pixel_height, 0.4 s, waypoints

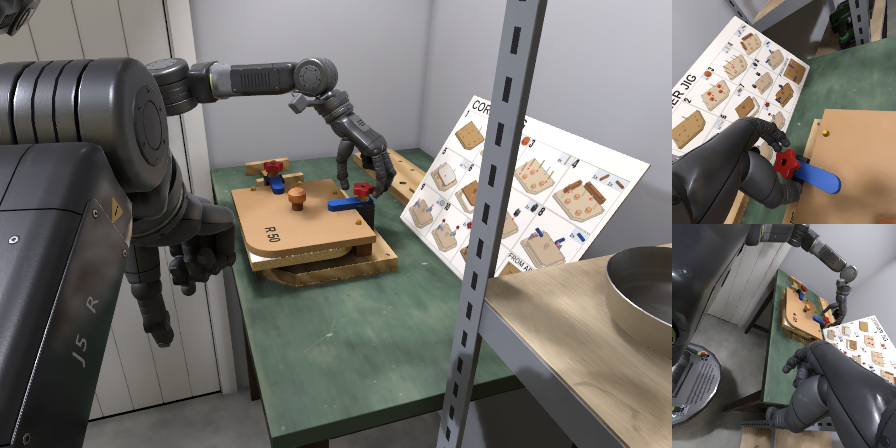R -143 268 347, 0 100 0, 3 0 100, 35, tips 15 12 124, 15 81 125, 6 43 75, -10 40 67, -21 39 59. L 52 368 848, 0 100 0, -90 0 44, 52, tips 15 -13 124, 24 -80 126, 6 -80 125, -10 -40 66, -22 -39 59. Base. Camera 492, 0 47 88, 100 -1 0

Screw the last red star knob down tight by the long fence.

R175304224500500500499t500500500m500500500r500500500l501499500 L360186124500420500501t500501500i500500500m500500500r500500500l500500500 B500500500
